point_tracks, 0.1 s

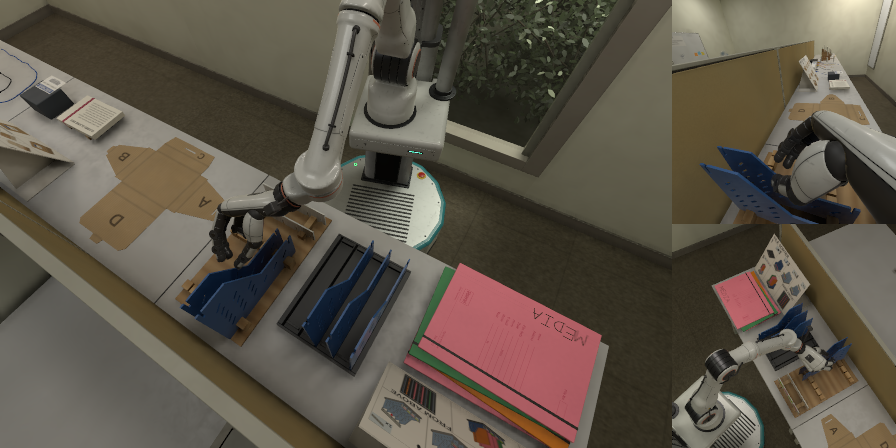R -236 75 749, -32 87 38, -85 -44 29, 19, tips 21 46 176, 33 86 178, 9 87 178, -14 57 94, -30 55 84. Base. Camera 874, -5 -50 -86
0: (242.6, 209.6, 0.703)
1: (237.8, 259.9, 0.743)
2: (225.0, 252.0, 0.755)
3: (0.021, 0.046, 0.176)
4: (0.033, 0.086, 0.178)
5: (0.009, 0.087, 0.178)
6: (-0.014, 0.057, 0.094)
7: (-0.030, 0.055, 0.084)
base: (0.000, 0.000, 0.000)

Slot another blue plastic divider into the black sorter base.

0: (242.6, 210.5, 0.704)
1: (237.3, 260.6, 0.745)
2: (224.6, 252.6, 0.755)
3: (0.021, 0.047, 0.176)
6: (-0.014, 0.057, 0.093)
